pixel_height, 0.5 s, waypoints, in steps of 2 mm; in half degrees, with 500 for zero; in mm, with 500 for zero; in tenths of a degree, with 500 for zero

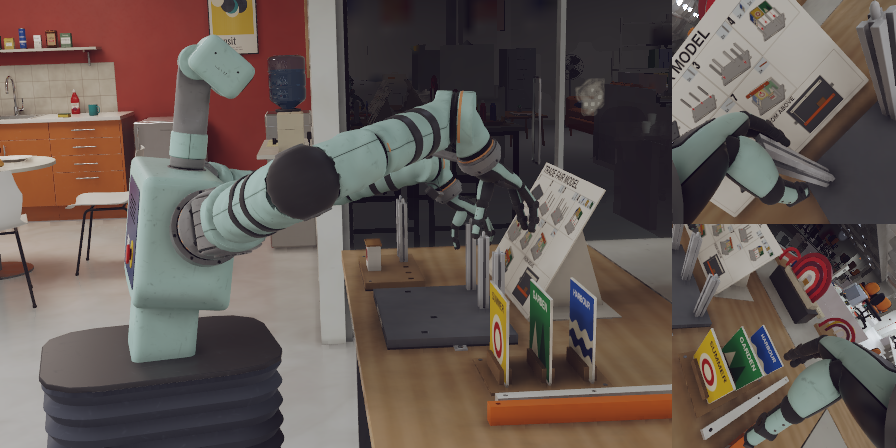R 246 278 1294, 0 100 0, 88 0 47, 81, tips 13 -10 103, 18 89 104, 3 90 105. L 283 433 1849, -5 100 -3, -100 -5 1, 45, tips 10 -10 104, 18 -68 105, 4 -68 105. Base. Camera 1413, -1 20 98, 100 3 0

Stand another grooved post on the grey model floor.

R501227568500500500500 L470221516500500500499t500500500i500500500m500500500 B500500500
